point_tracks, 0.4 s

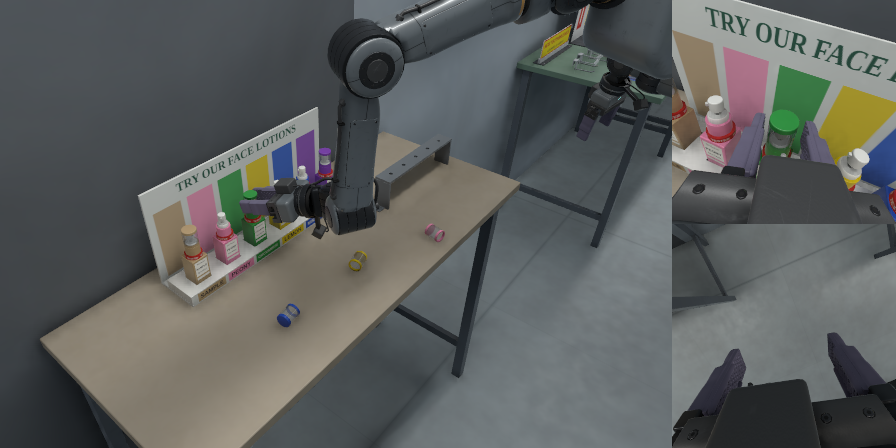R 699 -261 1462, -2 66 75, 79 -46 42, 94. L -177 -51 1155, -88 -3 48, 42 -55 72, 42. Base. Camera 1611, 0 -80 -60
0: (611.1, 88.8, 1.371)
1: (580.9, 134.6, 1.438)
2: (605.6, 118.5, 1.485)
10: (299.5, 199.9, 1.097)
11: (259.7, 191.9, 1.178)
12: (244.3, 207.0, 1.133)
base: (0.000, 0.000, 0.000)

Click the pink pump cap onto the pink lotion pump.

0: (611.1, 88.9, 1.372)
1: (580.9, 134.7, 1.438)
2: (605.6, 118.5, 1.485)
10: (323.0, 188.3, 1.078)
11: (283.4, 186.0, 1.166)
12: (267.3, 201.4, 1.116)
